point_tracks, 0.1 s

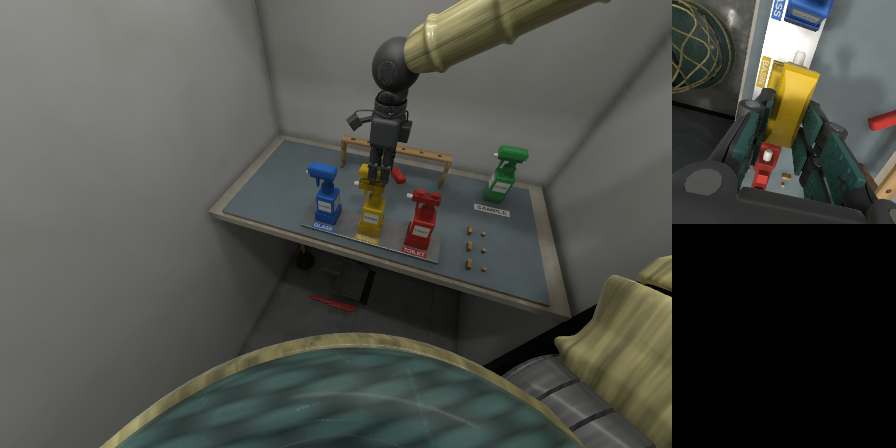R 109 -131 639, 1 65 76, 34 -72 61, 28. Camera 643, 0 -65 -76
0: (386.5, 123.6, 0.547)
1: (377.1, 175.5, 0.624)
2: (381.8, 163.8, 0.653)

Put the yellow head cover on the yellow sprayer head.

0: (385.9, 126.7, 0.553)
1: (377.8, 174.2, 0.638)
2: (379.8, 169.4, 0.650)
